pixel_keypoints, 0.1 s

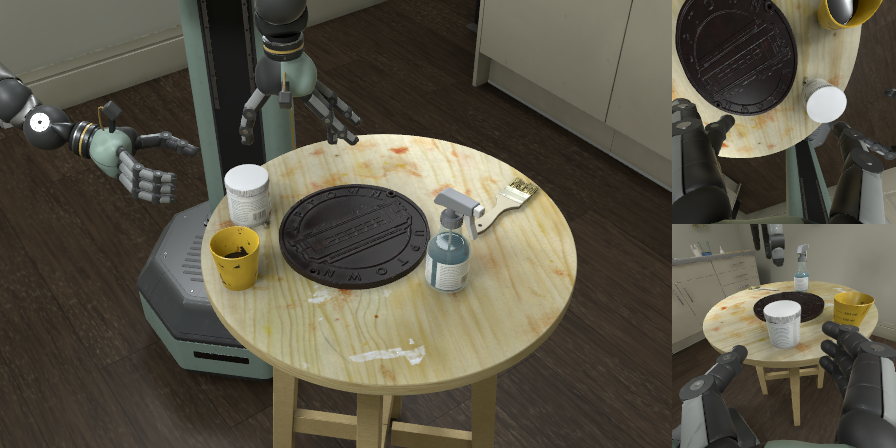R -265 -93 1378, 95 30 -4, -23 64 -74, 86, tips 0 -53 145, 23 51 147, 0 51 147, -23 51 146. L -72 -140 1297, 3 76 65, -100 0 4, 116, tips 0 68 146, 23 -99 133, 0 -66 147, -23 -103 128. Camera 1655, -2 -76 -65

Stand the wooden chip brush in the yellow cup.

R275385500355388501330446499t500499500i500500500m500500500r500500500 L479274503446384491518363515t500491499i500496496m500510499r500501500
